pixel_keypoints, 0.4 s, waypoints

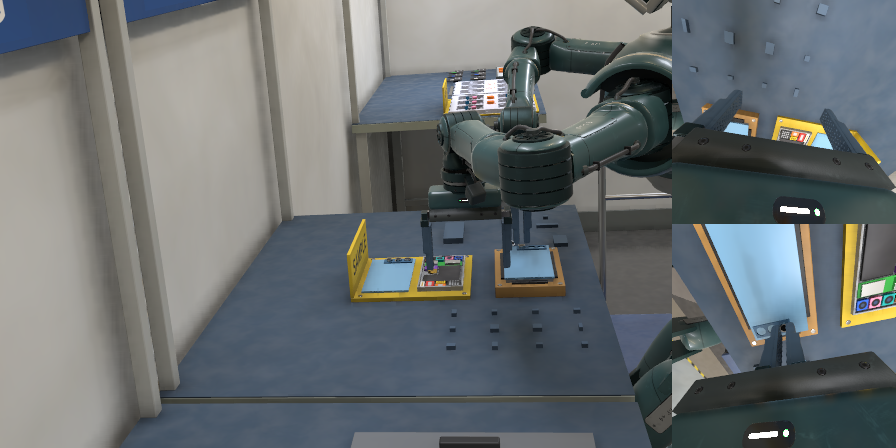R 341 22 1706, 8 96 28, -98 3 17, 7. L 211 58 1479, 9 95 29, -98 4 17, 110. Base. Camera 592, -9 -95 -29

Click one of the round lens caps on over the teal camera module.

R681423500689517501678518500 B500500500
